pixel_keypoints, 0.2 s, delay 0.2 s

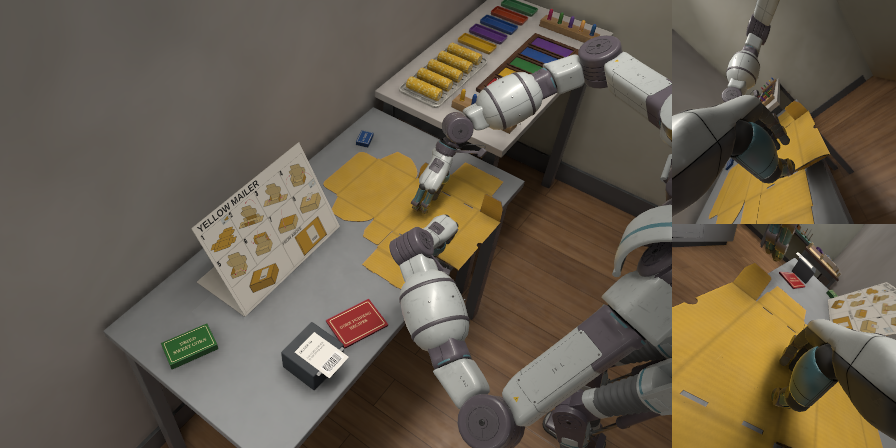R 292 -70 2072, -7 63 78, -63 58 -52, 44, tips 22 26 153, 30 90 154, 6 90 155. L 289 58 1829, 10 36 93, -58 78 -24, 28, tips 21 -34 153, 30 -82 155, 6 -82 154. Base. Camera 1528, 0 -66 -75

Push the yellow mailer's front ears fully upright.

R598431508597462508585481505t500500500i500502500m500499500 L604512510598542510606526509t500500500i500500500m500500500 B500500500
